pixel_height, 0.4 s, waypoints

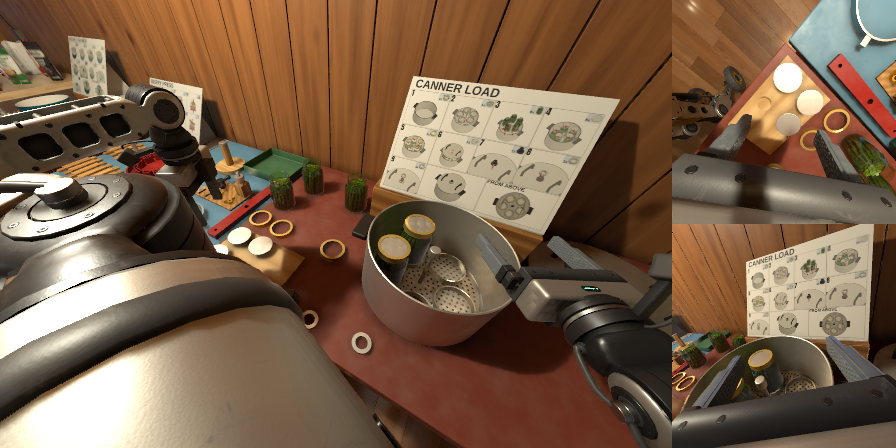R 292 271 229, 5 17 98, 100 0 -5, 105. L -286 328 386, 0 100 0, 0 0 100, 82. Base. Head 49 45. Camera 524, 0 70 71, 100 0 0

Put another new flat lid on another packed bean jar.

R520243253500500500500 L200230119500466500500 B500500500
